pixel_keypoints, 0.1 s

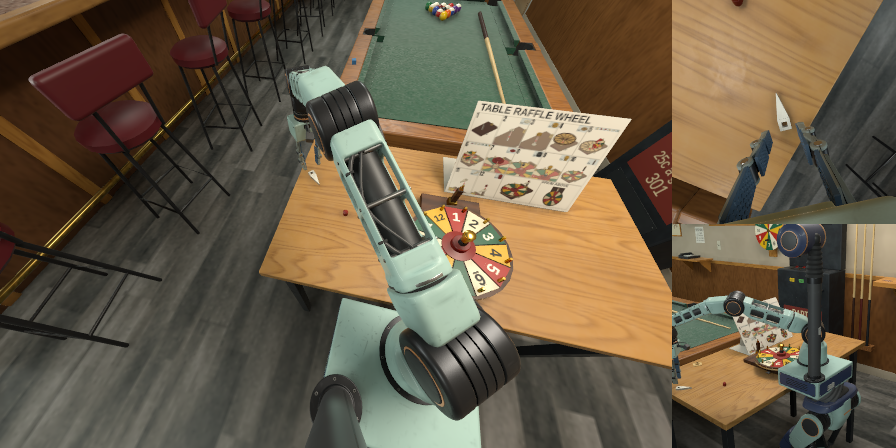R -94 -233 834, 1 52 86, -87 42 -25, 44. Base. Camera 661, 0 -52 -86

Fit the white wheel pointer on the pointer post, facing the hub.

R470366505481403504466411504 B500500500
